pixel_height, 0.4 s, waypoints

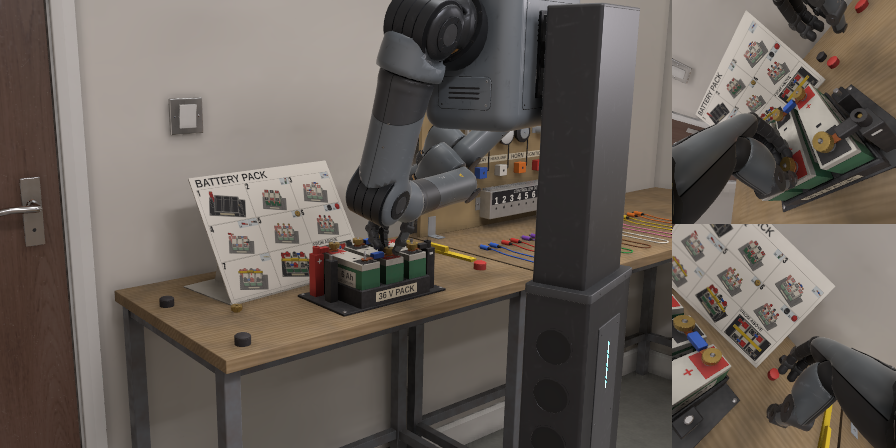R 165 390 1856, 1 100 0, -79 1 61, 45, tips 17 16 123, 26 78 124, 6 77 125, -15 77 121. L 117 416 1639, -19 96 -20, 75 1 -66, 17, tips 16 -28 124, 25 -62 124, 6 -62 124, -14 -59 121. Base. Camera 538, 0 22 98, 100 0 0

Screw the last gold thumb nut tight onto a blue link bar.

R402213149500501500500t500499500i500501500m500501500r500500500 L389245123500508500483t505460482i498522491m500512496r501501500 B500500500
